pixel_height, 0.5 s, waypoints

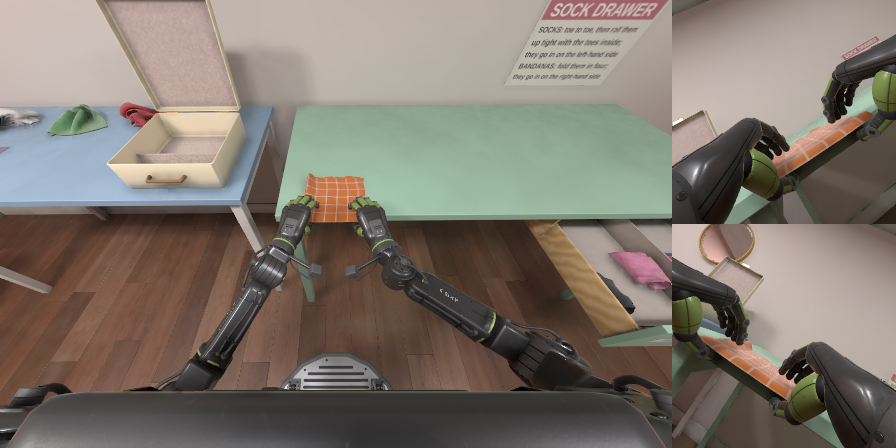R 53 508 427, -30 62 72, -15 -78 61, 36, tips 15 22 124, 21 73 125, 4 73 125, -12 72 121, -27 74 109. L -66 505 431, 29 61 74, -15 79 -60, 35, tips 15 -22 124, 21 -71 125, 4 -73 125, -13 -72 121, -28 -74 109. Base. Head 0 52. Camera 697, 0 79 62, 100 0 0

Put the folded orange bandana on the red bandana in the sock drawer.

R353214195500500500486t500507500i500493500m500491500r500491500l500491500 L312213198500500500488t500495500i500507500m500508500r500510500l500509500 B500500500
